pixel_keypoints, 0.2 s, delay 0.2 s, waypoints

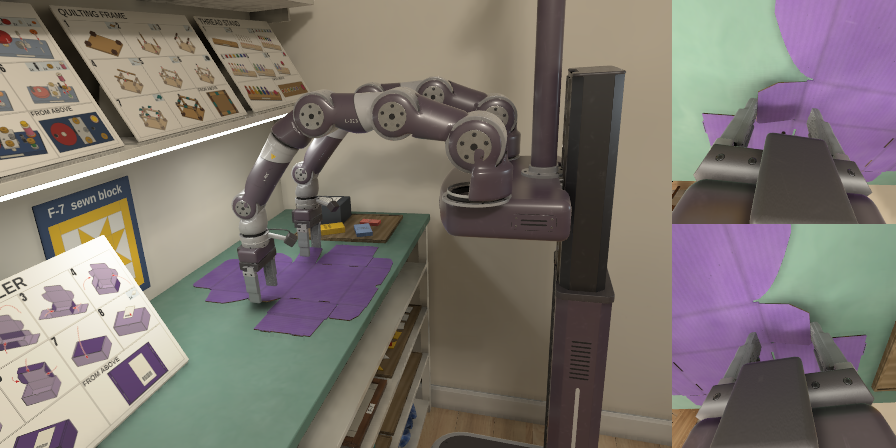R -74 70 1498, 6 97 25, 35 -25 90, 73. L -177 159 1247, 9 92 37, 35 -38 86, 73. Base. Camera 561, -8 -95 -31

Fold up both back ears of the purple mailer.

R467465479464531482475519477 L424508511439563506423586514 B500500500
